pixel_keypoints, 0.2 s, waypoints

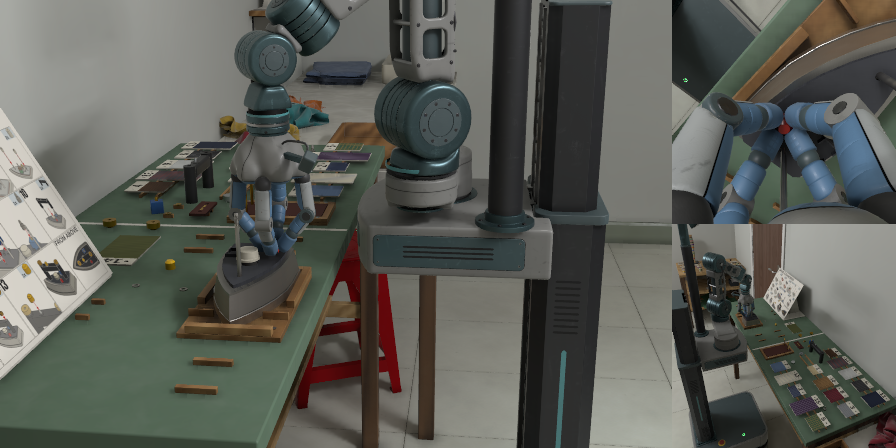R -91 24 1272, 2 95 31, -99 -3 15, 10, tips 0 -15 156, 15 0 157, 0 15 157, -15 0 157. Base. Camera 493, -2 -95 -31

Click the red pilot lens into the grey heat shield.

R433405501443527501429526500t500509495i484500492m500485491r515500492 B500500500
